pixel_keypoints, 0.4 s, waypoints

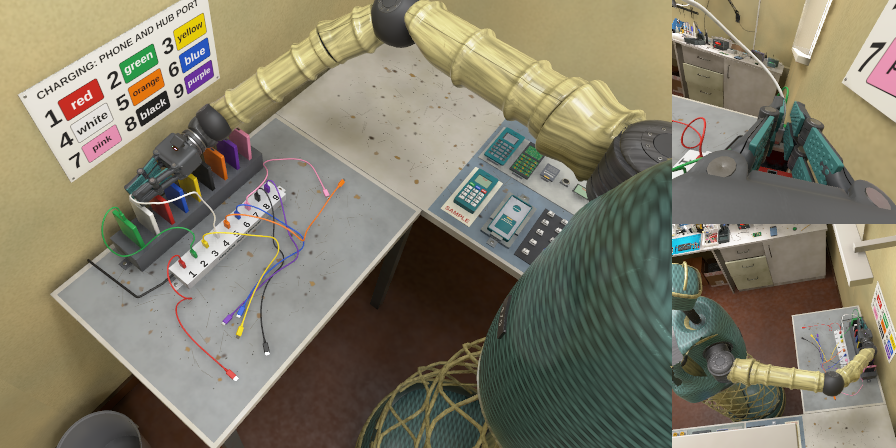R -423 -69 1103, -62 71 -33, -78 -55 28, 12. Camera 1117, 7 -53 -84

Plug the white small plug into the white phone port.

R346394503310455505302446504
